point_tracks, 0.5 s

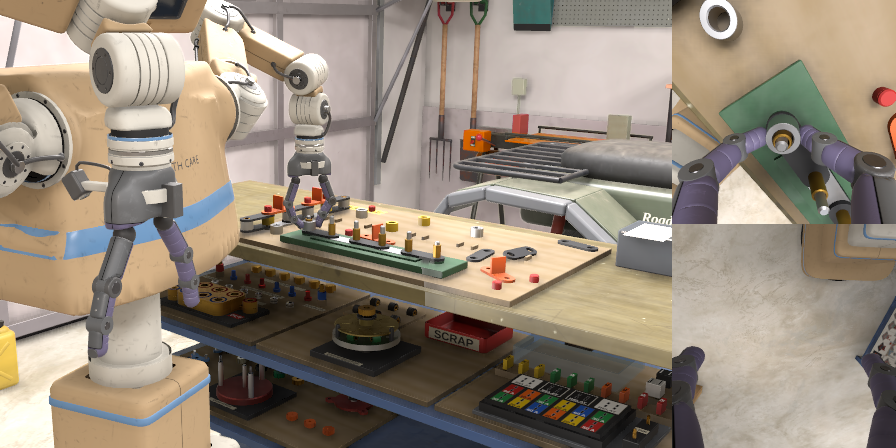R -182 89 814, -1 97 24, 41 -21 89, 126, tips 0 -74 146, 0 74 147. L -55 -6 1759, -1 97 24, 93 -8 35, 22, tips 0 19 146, 0 -20 146. Base. Camera 469, 1 -97 -24
0: (141.9, 193.4, 0.785)
1: (97.9, 340.0, 0.749)
2: (189.9, 292.9, 0.879)
3: (0.000, -0.074, 0.146)
4: (0.000, 0.074, 0.147)
10: (308.4, 163.7, 1.730)
11: (318.0, 219.5, 1.766)
12: (299.1, 221.1, 1.751)
13: (0.000, 0.019, 0.146)
14: (0.000, -0.020, 0.146)
base: (0.000, 0.000, 0.000)

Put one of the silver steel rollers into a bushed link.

0: (141.7, 193.5, 0.785)
1: (97.7, 340.2, 0.749)
2: (189.8, 293.1, 0.879)
10: (308.4, 163.4, 1.727)
11: (314.7, 219.6, 1.761)
12: (302.5, 220.6, 1.752)
13: (0.000, 0.009, 0.142)
14: (0.000, -0.006, 0.142)
